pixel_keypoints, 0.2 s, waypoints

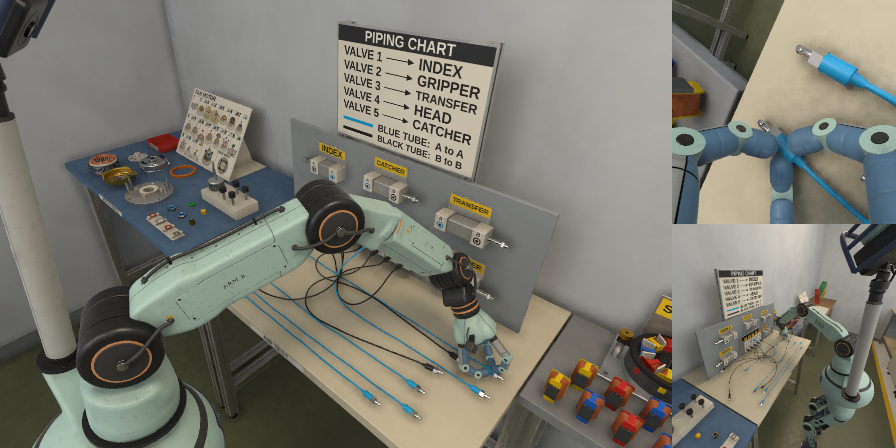R 347 329 945, 40 91 11, -57 15 81, 11, tips 0 -14 131, 13 4 132, -11 4 132. Base. Camera 799, 0 -84 -55

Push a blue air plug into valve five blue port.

R634650502658721507650719497t500502499i494501498m505499497 B500500500
